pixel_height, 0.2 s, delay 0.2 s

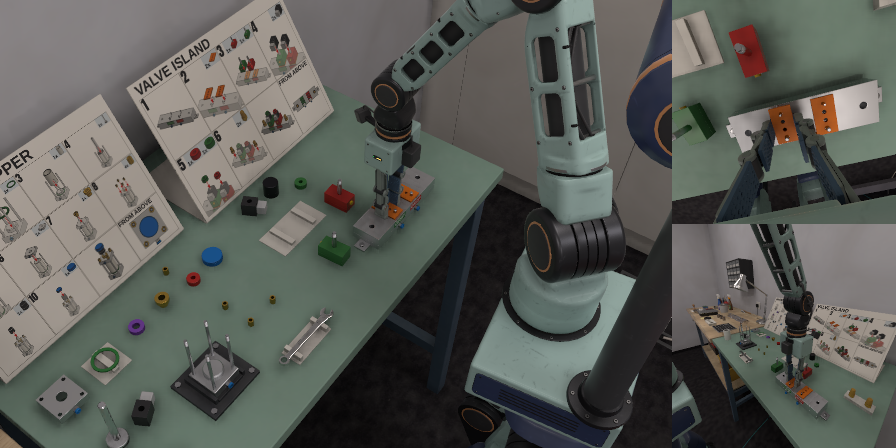R 103 1063 997, 0 100 -1, 58 0 81, 29. Base. Camera 1115, 0 75 66, 100 0 0

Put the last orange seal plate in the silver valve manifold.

R387202050499500500515 B500500500
